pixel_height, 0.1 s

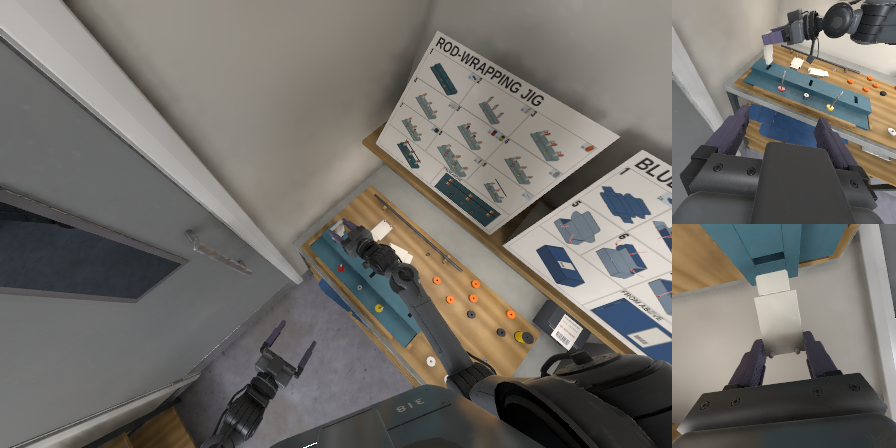R 11 793 292, -62 44 65, -73 0 -69, 53. L -112 755 -49, 47 42 78, 86 0 -51, 94. Base. Camera 956, 0 93 36, 100 0 0

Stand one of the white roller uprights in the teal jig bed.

R338228159500500500489
